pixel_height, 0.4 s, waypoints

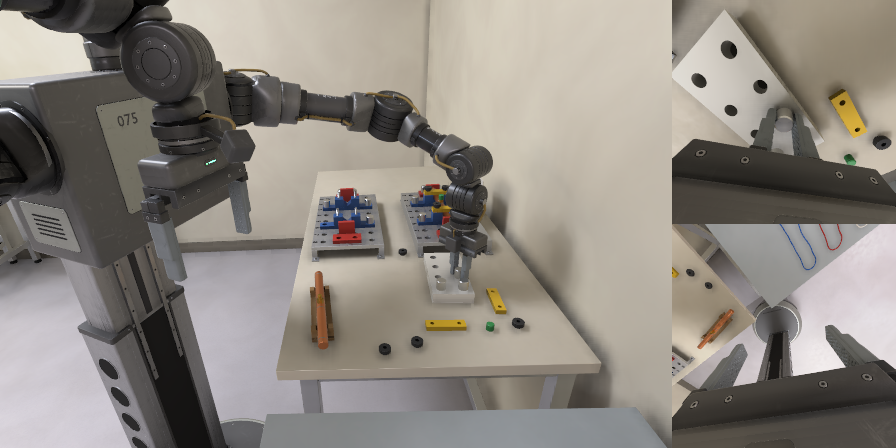R -165 221 421, 0 100 0, -42 0 -91, 110. L 286 567 854, 0 100 0, 57 0 -82, 23. Camera 611, -3 43 90, 100 6 0

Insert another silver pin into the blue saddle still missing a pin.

R212243389 L454254088500500500477
